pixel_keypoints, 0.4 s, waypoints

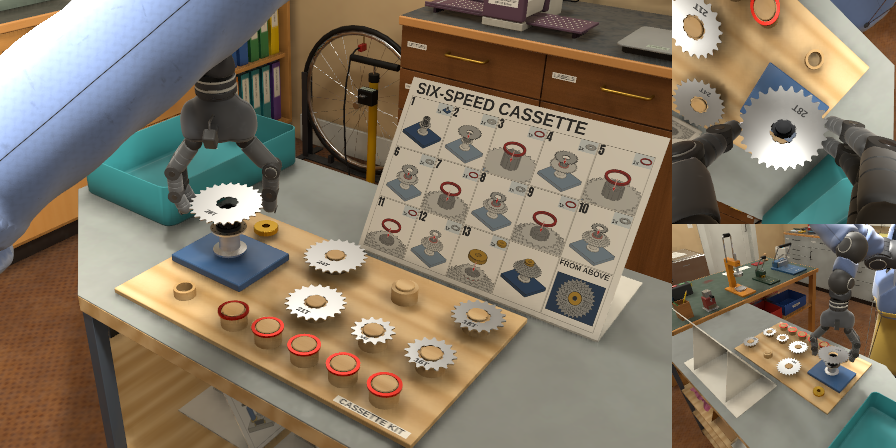R -171 -40 1221, 0 84 55, -100 -5 8, 109, tips 0 -68 177, 15 63 178, -15 64 178. Base. Camera 691, 1 -87 -49

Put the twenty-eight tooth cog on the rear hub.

R384359501426465501354461500t500507501i500495500m500494500 B500500500
